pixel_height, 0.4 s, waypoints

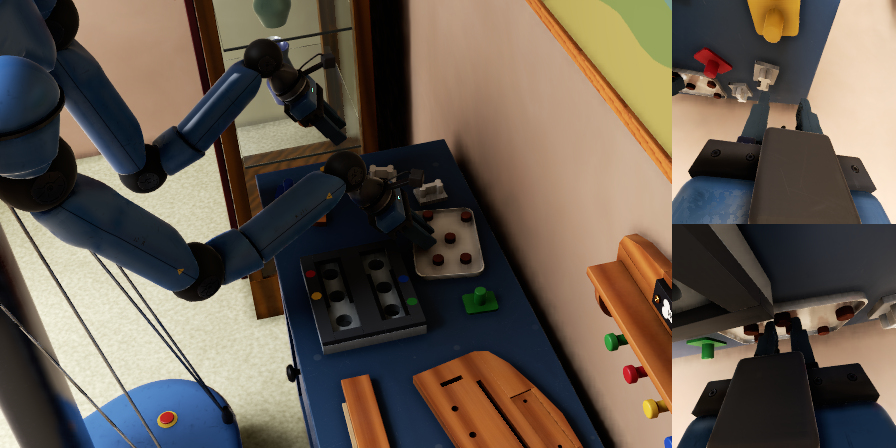R 76 1169 1300, 63 78 4, -7 0 100, 20. L -84 1092 1551, 57 82 2, -3 0 100, 37. Base. Camera 1198, -5 65 76, 100 8 0

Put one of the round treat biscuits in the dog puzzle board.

R423228051500500500498 L337130106 B500500500
